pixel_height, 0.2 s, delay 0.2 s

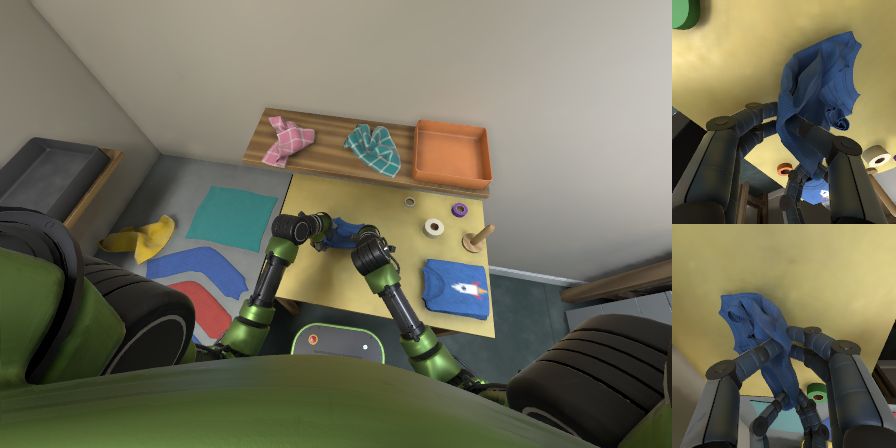R 81 795 316, -9 98 17, -24 14 -96, 2, tips 0 -9 142, 12 10 145, -12 10 145. L -29 796 344, 17 98 3, 68 -14 72, 3, tips 0 9 142, 12 -11 145, -12 -10 145. Base. Camera 911, 0 89 46, 100 0 0

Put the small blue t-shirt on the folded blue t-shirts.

R360250154497508504498t500514493i500488495m500487495 L326240154497510502497t500486493i500514494m500513495 B500500500
